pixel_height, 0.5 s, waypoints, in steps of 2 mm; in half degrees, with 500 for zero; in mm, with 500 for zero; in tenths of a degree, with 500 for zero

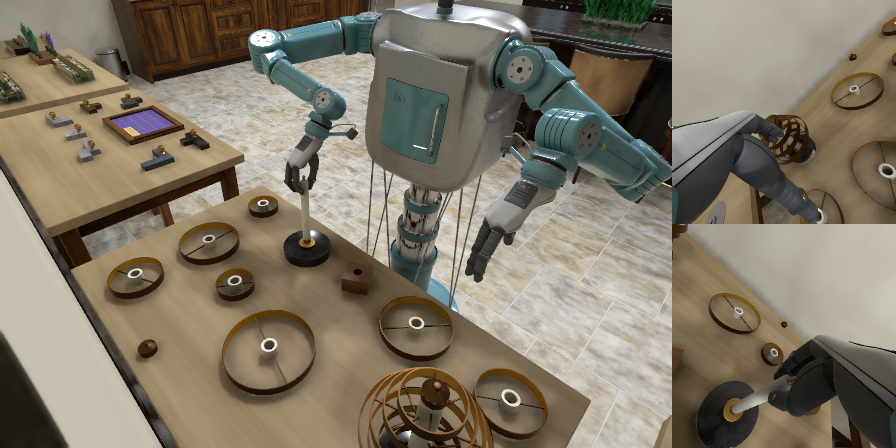R -81 557 881, 1 100 0, -75 0 -66, 14, tips 15 30 124, 22 60 125, 4 58 125. L 267 447 498, 0 100 0, 73 0 69, 96, tips 15 12 123, 21 -106 124, 4 -106 125. Base. Camera 1542, 0 61 79, 100 -1 0

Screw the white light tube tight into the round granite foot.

R303187492501622501486t502514496i499490497m500496498 L491254548 B500500500
